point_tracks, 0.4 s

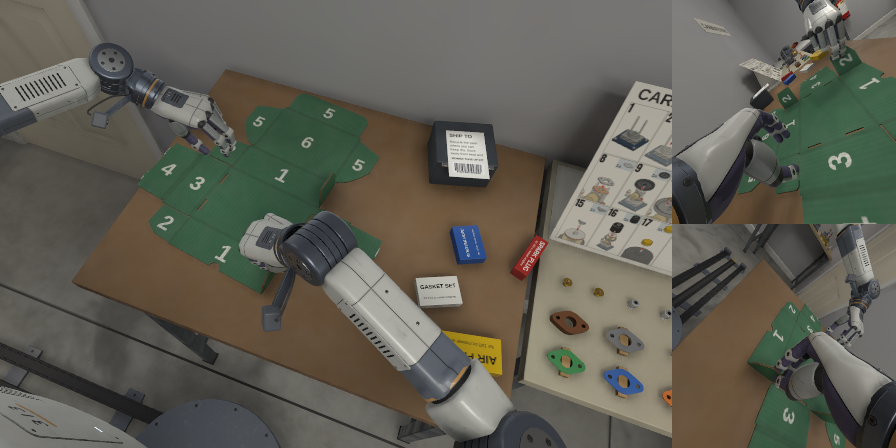R -107 67 712, 6 34 94, -89 -41 21, 0, tips 17 38 124, 24 50 126, 5 50 123, -10 43 56, -22 42 51. L -245 -152 842, 35 55 76, -90 -4 44, 43, tips 15 -18 125, 24 -76 126, 7 -76 125, -10 -40 66, -22 -39 59. Camera 1513, 1 -49 -87
0: (255.5, 240.9, 0.599)
1: (277.5, 264.5, 0.710)
2: (267.5, 259.6, 0.714)
3: (0.017, 0.038, 0.124)
4: (0.024, 0.050, 0.126)
5: (0.005, 0.050, 0.123)
6: (-0.010, 0.043, 0.056)
7: (-0.022, 0.042, 0.051)
10: (176.3, 101.8, 0.750)
11: (202.2, 148.2, 0.855)
12: (226.1, 147.1, 0.828)
13: (0.015, -0.018, 0.125)
14: (0.024, -0.076, 0.126)
15: (0.007, -0.076, 0.125)
16: (-0.010, -0.040, 0.066)
17: (-0.022, -0.039, 0.059)

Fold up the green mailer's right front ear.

0: (276.2, 246.9, 0.597)
1: (294.3, 268.9, 0.708)
2: (283.5, 265.0, 0.712)
3: (0.017, 0.064, 0.112)
4: (0.019, 0.036, 0.120)
5: (0.006, 0.044, 0.120)
7: (-0.021, 0.041, 0.051)
10: (173.6, 100.9, 0.766)
11: (201.3, 146.7, 0.870)
12: (224.4, 144.5, 0.841)
15: (0.006, -0.076, 0.125)
16: (-0.010, -0.040, 0.067)
17: (-0.021, -0.039, 0.059)
